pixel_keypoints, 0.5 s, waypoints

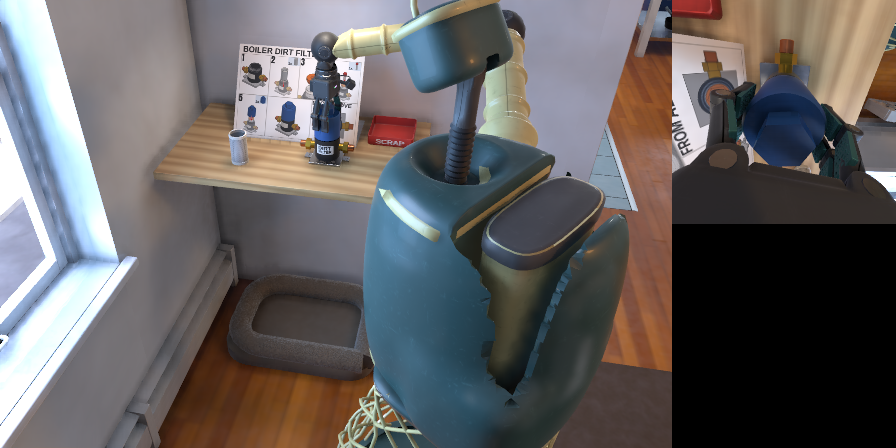R -28 -315 1836, 0 80 60, -42 54 -73, 78. Base. Camera 987, 0 -80 -60

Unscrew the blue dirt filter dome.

R490290500499334502480356498 B500500500
